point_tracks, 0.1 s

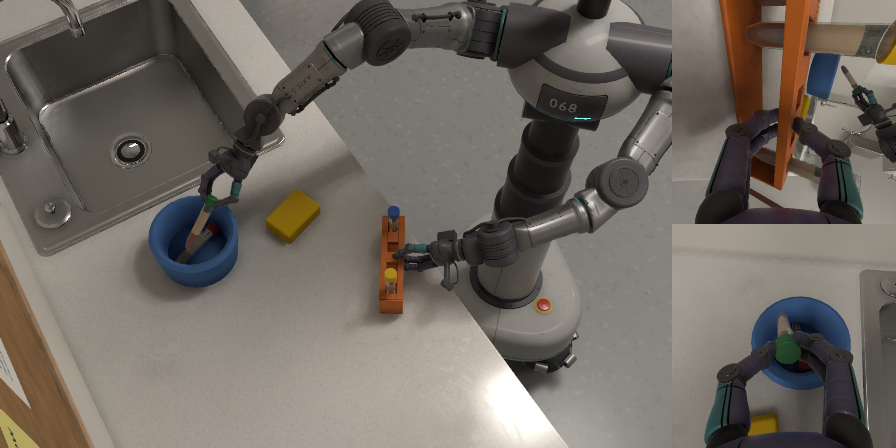R -204 -38 1466, -52 80 29, -71 -60 37, 12, tips 0 -10 95, 8 12 96, -8 13 96. L 112 61 1525, -91 16 39, -42 -49 -77, 5, tips 0 11 96, 8 -5 96, -8 -5 96. Camera 1387, -1 -51 -86
0: (247.8, 140.4, 1.432)
1: (218.2, 205.9, 1.460)
2: (205.7, 194.7, 1.472)
3: (0.000, -0.010, 0.095)
4: (0.008, 0.012, 0.096)
5: (-0.008, 0.013, 0.096)
10: (467.1, 247.9, 1.479)
11: (397.4, 254.7, 1.516)
12: (402.6, 261.4, 1.535)
13: (0.000, 0.011, 0.096)
14: (0.008, -0.005, 0.096)
15: (-0.008, -0.005, 0.096)

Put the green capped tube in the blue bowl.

0: (246.4, 140.5, 1.433)
1: (214.2, 203.9, 1.463)
2: (206.2, 196.7, 1.470)
3: (0.000, 0.012, 0.082)
4: (0.008, -0.007, 0.087)
5: (-0.008, -0.009, 0.085)
10: (467.1, 248.1, 1.479)
11: (398.0, 255.7, 1.519)
12: (402.2, 261.0, 1.534)
13: (0.000, -0.014, 0.081)
14: (0.008, 0.015, 0.083)
15: (-0.008, 0.015, 0.083)
